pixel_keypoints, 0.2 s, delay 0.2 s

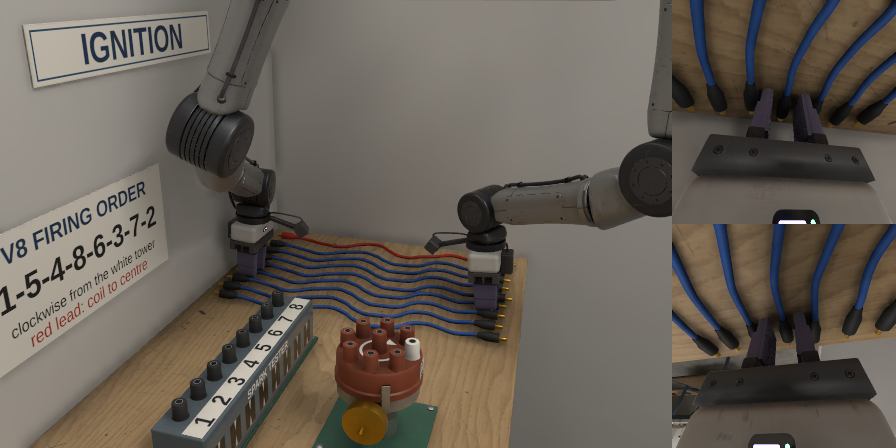R 276 136 1162, 9 94 32, 32 -33 89, 25. L -174 85 1301, -8 92 37, -32 33 -89, 28. Base. Camera 560, 0 -94 -35

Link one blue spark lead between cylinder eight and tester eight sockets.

R648523502647621502650605502 L418484502411572502421558502 B500500500
